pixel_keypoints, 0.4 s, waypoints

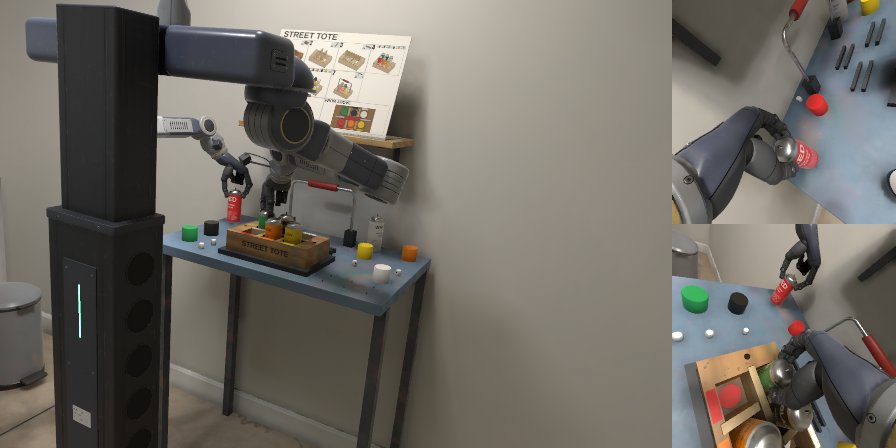R -195 -23 1443, -13 96 25, -25 -27 93, 45, tips 15 16 124, 24 76 125, 6 76 125, -10 42 56, -22 42 51. L -333 -100 1677, -10 96 25, -90 1 -43, 38, tips 15 -19 124, 24 -72 125, 6 -72 125, -10 -40 64, -21 -39 58. Base. Camera 460, 11 -96 -25

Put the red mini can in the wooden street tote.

R436417497434484492430474501t500494500i500507500m500506500r500498506l501497507 L399386453391442456404443452t502473493i499514497m499514496r500500497l501499497 B500500500
